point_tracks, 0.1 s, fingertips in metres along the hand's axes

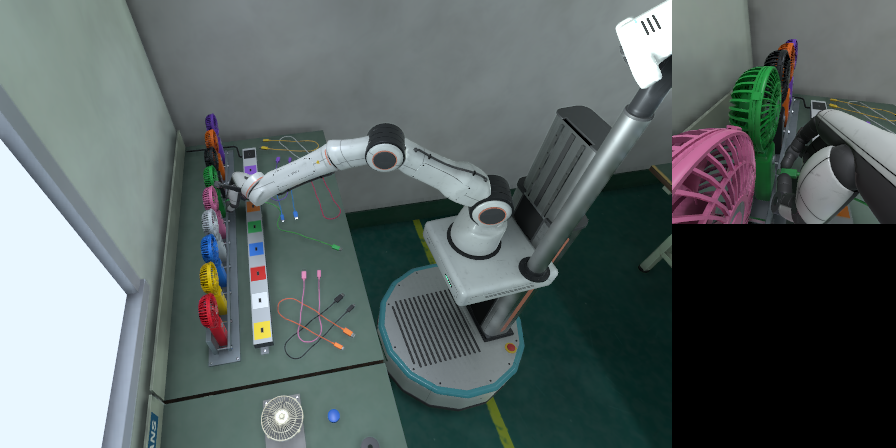R -392 -76 1464, -52 55 66, -5 -78 62, 0, tips 23 53 154, 26 82 157, 9 64 89, -14 61 79, -31 59 72. Base. Camera 1137, -1 -64 -77
0: (239.0, 181.9, 1.385)
1: (226.8, 204.3, 1.458)
2: (227.4, 200.2, 1.470)
3 thumb: (0.023, 0.053, 0.154)
4 index: (0.026, 0.082, 0.157)
5 middle: (0.009, 0.064, 0.089)
6 ring: (-0.014, 0.061, 0.079)
7 little: (-0.031, 0.059, 0.072)
base: (0.000, 0.000, 0.000)

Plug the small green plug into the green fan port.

0: (244.0, 178.7, 1.378)
1: (231.5, 201.4, 1.451)
2: (232.1, 197.3, 1.463)
3 thumb: (0.025, 0.057, 0.153)
4 index: (0.026, 0.076, 0.155)
5 middle: (0.009, 0.063, 0.089)
7 little: (-0.030, 0.059, 0.073)
